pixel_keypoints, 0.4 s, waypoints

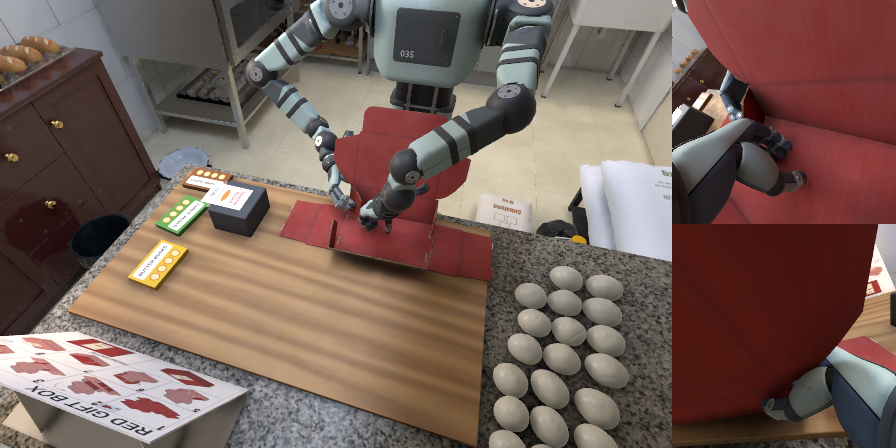R 58 -68 1005, 77 63 -10, -57 61 -56, 37, tips 10 16 104, 17 64 105, 4 65 105, -11 64 102. L 116 6 975, 25 65 72, 68 41 -61, 30, tips 13 -18 104, 18 -61 106, 3 -60 105, -11 -61 102. Base. Camera 1514, -2 -67 -75

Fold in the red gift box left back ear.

R482430484523458494520468506t502520496i500489499m500493499r500495500 L535458510553513505535499512t500500500i500500500m499478504r499496501 B500500500
